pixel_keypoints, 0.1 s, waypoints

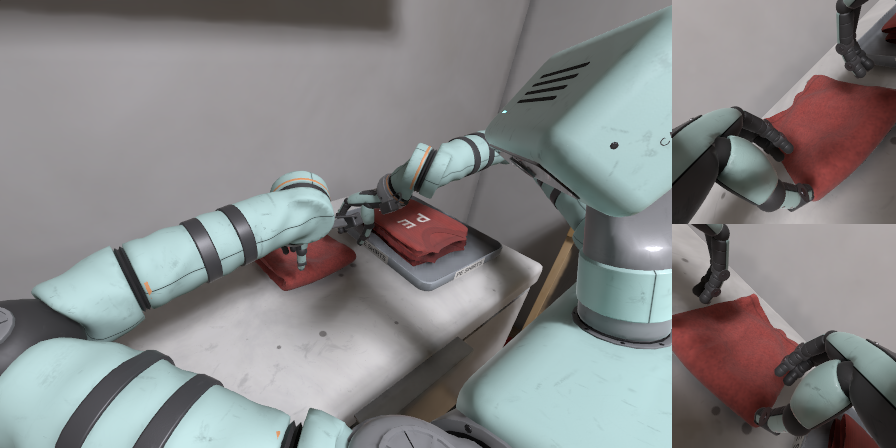R 31 20 668, -22 85 47, -70 -48 54, 36, tips 13 15 104, 18 64 105, 4 63 105. L -73 57 599, 3 77 64, 47 55 -69, 36, tips 13 -15 105, 17 -63 106, 3 -64 105. Base. Camera 447, 5 -86 -51

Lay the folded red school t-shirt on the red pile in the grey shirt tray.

R528435507524527503504507505t500500500i500500500m500500500 L453470506466565506453533510t500500500i500500500m500500500 B500500500
